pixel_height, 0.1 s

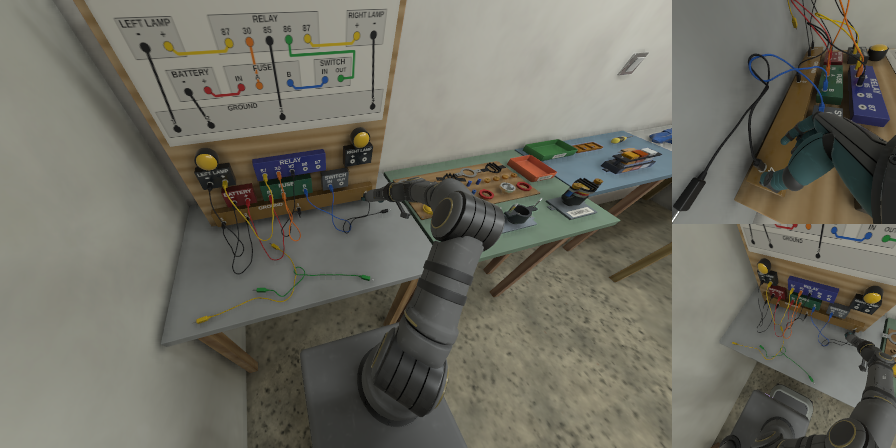R 134 584 654, 2 73 68, -100 0 4, 30, tips 13 10 105, 13 69 106, 5 36 62. Base. Head -15 48. Camera 669, 0 74 67, 100 0 0

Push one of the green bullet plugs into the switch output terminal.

R371199096498525500499t500500500i500499500m500500500 B500500500 E500500
